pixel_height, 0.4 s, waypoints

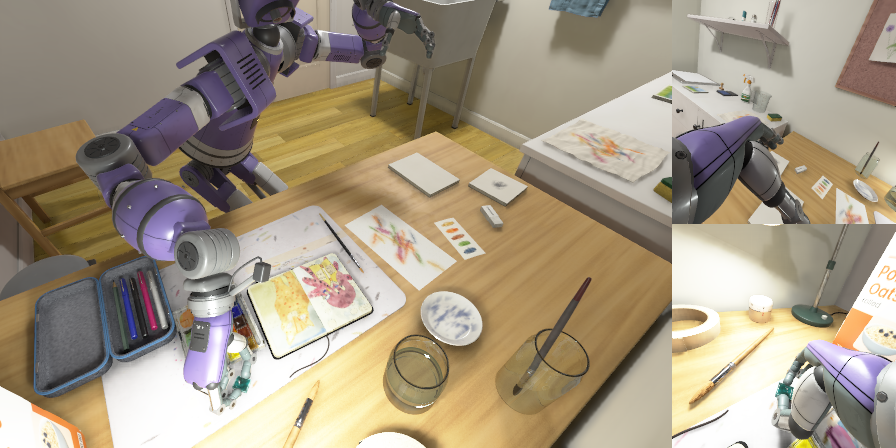R -139 547 190, 32 94 -11, -31 0 -95, 6, tips 18 31 106, 18 61 108, 6 44 65, -10 41 58. L 182 265 905, -1 60 -80, -99 11 10, 96, tips 15 12 123, 21 -106 124, 4 -106 125, -13 -107 122. Camera 567, 1 70 71, 100 -1 0

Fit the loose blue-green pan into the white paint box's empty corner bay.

R221327031500548500494t500502499i501495498m500500500r500500500 L405049302
